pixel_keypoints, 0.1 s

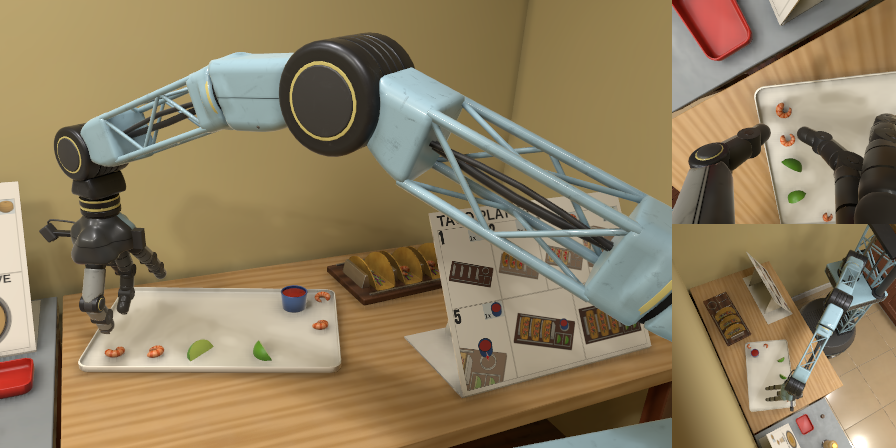R -371 145 989, -2 93 37, 12 -37 92, 35, tips 0 -30 176, 30 118 163, 0 28 178, -30 124 157. Camera 1461, 4 -93 -37

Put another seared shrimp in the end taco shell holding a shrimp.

R269538502268648501284623501t500500500i500504496m500500500r500500500
